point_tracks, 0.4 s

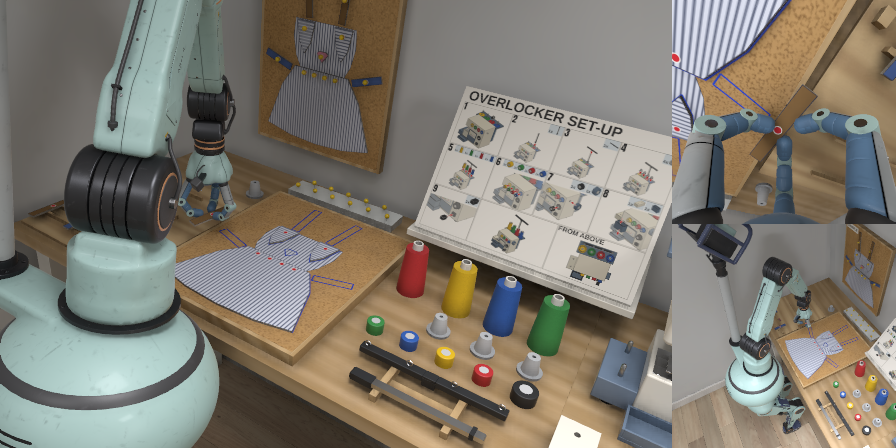R -268 -18 1266, -10 87 48, -82 -35 46, 21, tips 0 -20 133, 18 10 131, -12 8 132. Base. Camera 668, 9 -87 -49
0: (208.5, 162.6, 1.208)
1: (215.7, 217.9, 1.257)
2: (201.8, 211.3, 1.276)
3: (0.000, -0.020, 0.133)
4: (0.018, 0.010, 0.131)
5: (-0.012, 0.008, 0.132)
base: (0.000, 0.000, 0.000)

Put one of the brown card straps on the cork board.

0: (258.6, 165.6, 1.221)
1: (261.2, 218.9, 1.274)
2: (252.2, 214.7, 1.286)
3: (0.000, -0.016, 0.131)
4: (0.017, 0.010, 0.131)
5: (-0.010, 0.005, 0.130)
